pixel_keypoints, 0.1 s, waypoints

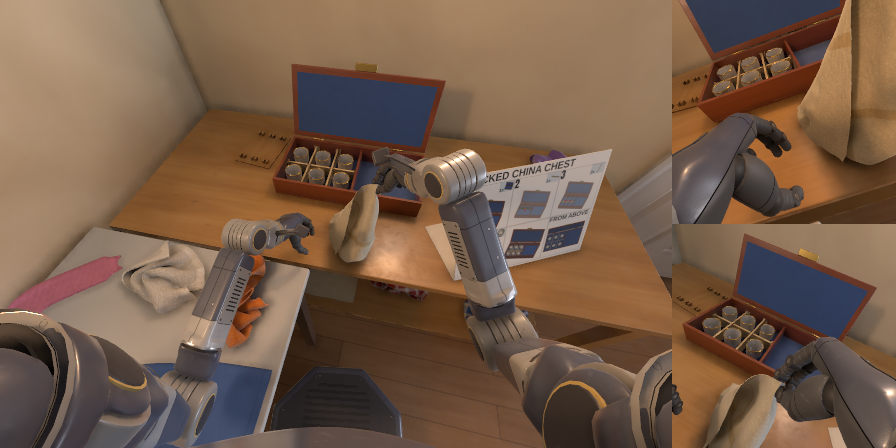R 101 -80 614, -35 44 83, 12 -85 51, 0, tips 16 47 121, 25 53 125, 5 51 123, -10 43 56, -22 41 51. L -82 49 731, 34 57 75, -11 82 -57, 45, tips 15 -17 125, 23 -77 125, 6 -77 125, -10 -40 66, -22 -39 60. Base. Head 3 55. Camera 1480, 0 -58 -82

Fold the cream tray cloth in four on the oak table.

R571391488542449490543438490t502519490i496488494m500492495r500499500l500500500 L444485497466537492470508493t500501500i500500500m500500500r500500499l500500499 B500501500
